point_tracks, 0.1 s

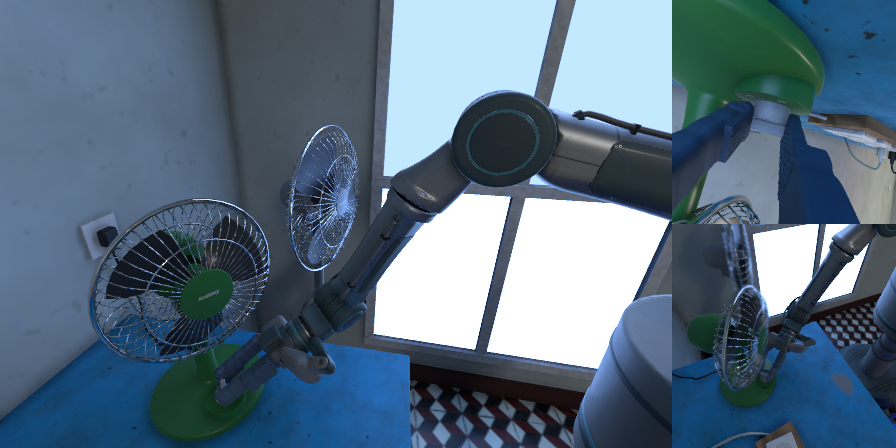R -191 293 550, -80 58 -16, 42 35 -84, 30. Camera 549, 0 -91 -40
0: (281.8, 348.0, 0.569)
1: (222.5, 381.9, 0.570)
2: (226.4, 404.8, 0.529)

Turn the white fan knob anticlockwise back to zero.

0: (280.6, 341.6, 0.584)
1: (224.5, 387.1, 0.560)
2: (227.9, 395.6, 0.544)
